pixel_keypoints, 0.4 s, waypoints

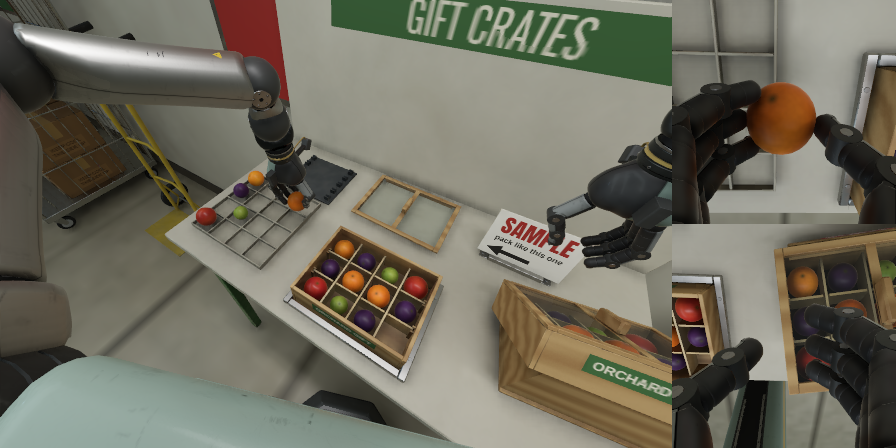R 381 31 406, 0 65 76, 89 34 -29, 30, tips 0 -24 144, 23 23 146, 0 23 146, -23 23 146. L -104 -68 676, 9 55 83, 81 44 -38, 46, tips 0 30 145, 23 -25 146, 0 -33 147, -23 -25 145. Base. Camera 608, 0 -64 -77

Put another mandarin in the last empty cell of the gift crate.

R807442499718518501757537498t500500500i500500500m500500500r500500500 L485460371499526370486506382t500490498i500502499m500513497r500501500
